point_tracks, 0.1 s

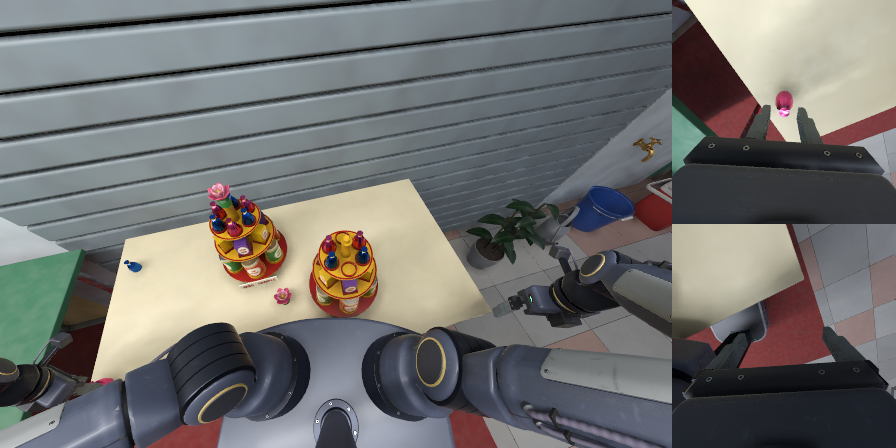R 439 209 551, 0 56 83, 100 6 -4, 110. L -634 409 604, 0 56 83, 95 27 -17, 38. Base. Head 0 56. Camera 795, 0 -56 -83
0: (565.4, 297.3, 0.452)
1: (495.1, 310.7, 0.554)
2: (552.7, 314.9, 0.549)
10: (36.8, 384.0, 0.504)
11: (94.8, 388.0, 0.599)
12: (77.3, 379.3, 0.609)
base: (0.000, 0.000, 0.000)
head: (0.000, 0.979)

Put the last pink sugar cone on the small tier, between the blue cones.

0: (565.4, 297.3, 0.452)
1: (495.1, 310.7, 0.554)
2: (552.6, 314.9, 0.549)
10: (41.7, 384.0, 0.512)
11: (98.1, 388.0, 0.607)
12: (80.8, 379.4, 0.617)
head: (-0.001, 0.978)
